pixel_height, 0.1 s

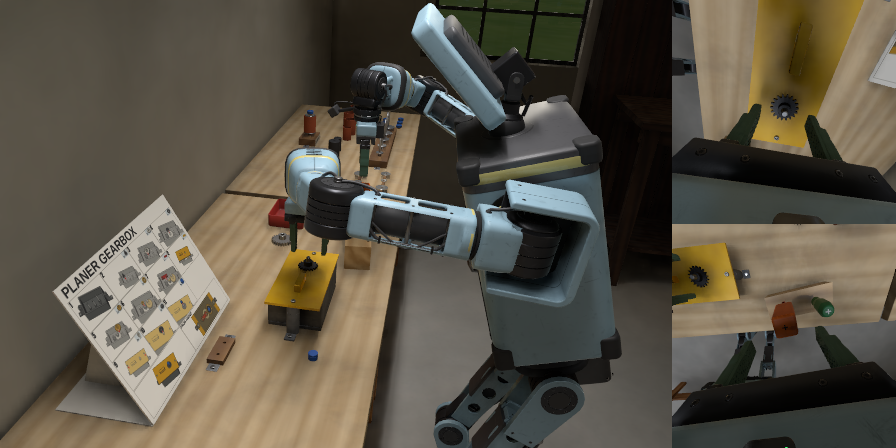R 94 534 1453, 0 100 0, 3 0 100, 84. L -35 677 1259, 0 100 -1, -98 0 17, 62. Base. Camera 815, 2 44 90, 100 -4 0

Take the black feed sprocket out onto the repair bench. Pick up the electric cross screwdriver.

R363164281500500500500 L308245139501500501500 B500500500
